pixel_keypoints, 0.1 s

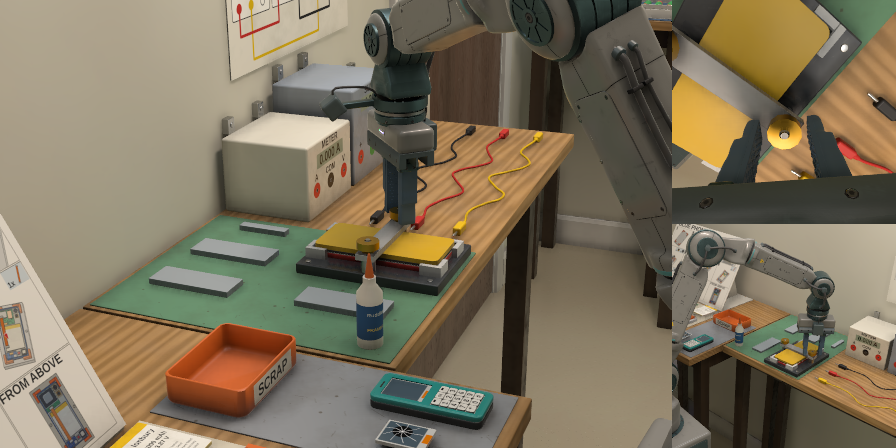R 82 -20 1340, 2 93 37, -33 -35 88, 37. Base. Camera 539, -2 -93 -37

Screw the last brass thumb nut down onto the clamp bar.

R562342500578484504547468496 B500500500
